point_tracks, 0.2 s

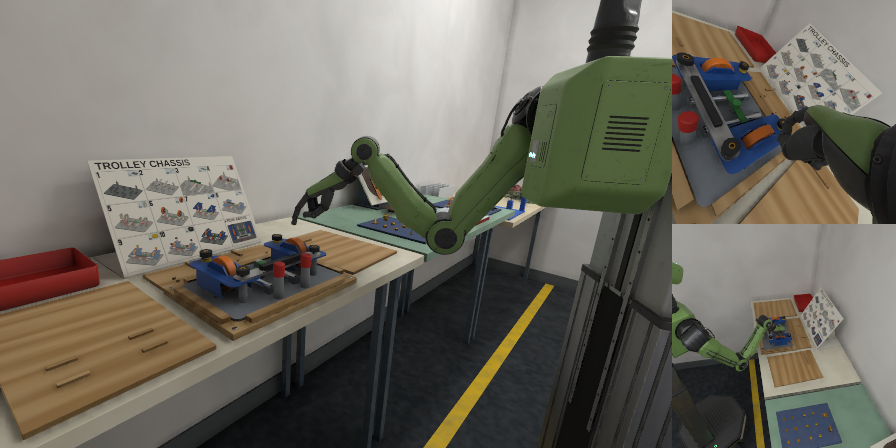R -45 -2 956, -6 95 29, -98 -11 16, 0, tips 33 78 94, 29 110 121, 5 40 64, -10 37 59. Base. Camera 383, 6 -96 -26
0: (320.2, 176.5, 0.921)
1: (321.5, 222.6, 0.954)
2: (314.1, 221.7, 0.958)
3: (0.033, 0.078, 0.094)
4: (0.029, 0.110, 0.121)
5: (0.005, 0.040, 0.064)
6: (-0.010, 0.037, 0.059)
base: (0.000, 0.000, 0.000)

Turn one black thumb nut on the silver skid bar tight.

0: (335.3, 178.0, 0.895)
1: (336.2, 225.3, 0.929)
2: (328.4, 224.5, 0.931)
3: (0.033, 0.079, 0.094)
5: (0.006, 0.040, 0.064)
